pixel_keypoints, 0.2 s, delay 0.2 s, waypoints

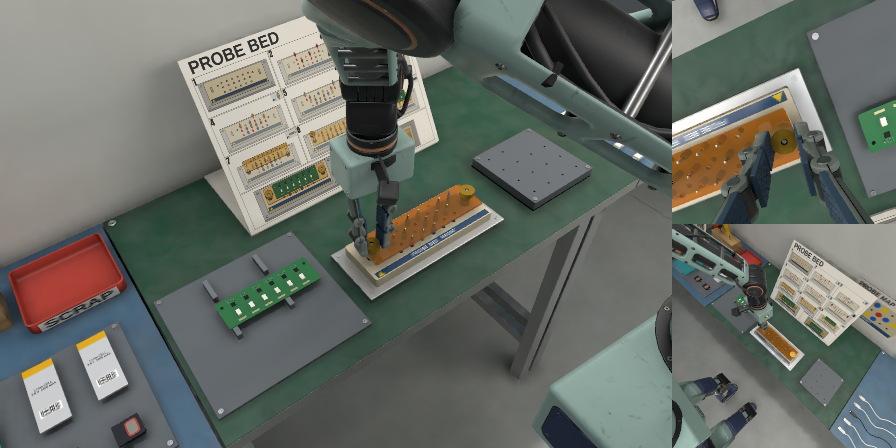R 54 20 825, 5 69 73, -90 35 -27, 23. Base. Camera 690, -5 -69 -72

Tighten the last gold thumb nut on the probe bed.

R535429499550509501518528498 B500500500
